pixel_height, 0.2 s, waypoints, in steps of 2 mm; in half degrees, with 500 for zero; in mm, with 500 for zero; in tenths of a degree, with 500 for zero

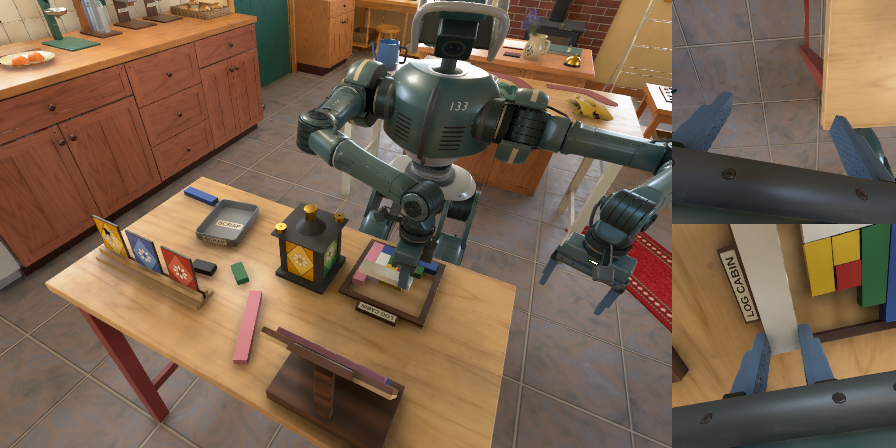R 175 606 543, 1 100 -1, 46 0 89, 28. L 497 571 480, 0 100 0, -72 0 70, 96. Base. Camera 1510, 2 64 76, 100 -3 0

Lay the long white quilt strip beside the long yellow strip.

R408284433500499500473 L570292470 B500500500
